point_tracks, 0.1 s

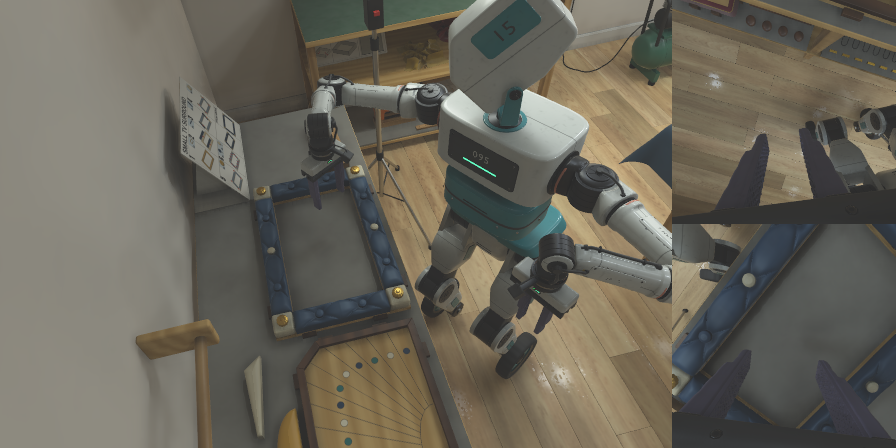R -20 -82 1467, 9 64 76, -71 58 -40, 80. L 444 220 1152, 10 64 76, -60 -57 56, 38. Base. Camera 1242, -10 -64 -76
0: (323.8, 164.7, 1.376)
1: (340.4, 185.4, 1.487)
2: (315.6, 204.5, 1.447)
10: (540.4, 291.2, 1.061)
11: (519.2, 310.8, 1.169)
12: (540.2, 328.0, 1.136)
base: (0.000, 0.000, 0.000)

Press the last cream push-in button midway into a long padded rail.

0: (327.1, 162.9, 1.376)
1: (343.6, 183.0, 1.488)
2: (319.9, 203.0, 1.447)
10: (540.3, 291.3, 1.061)
11: (519.1, 310.9, 1.169)
12: (540.1, 328.1, 1.136)
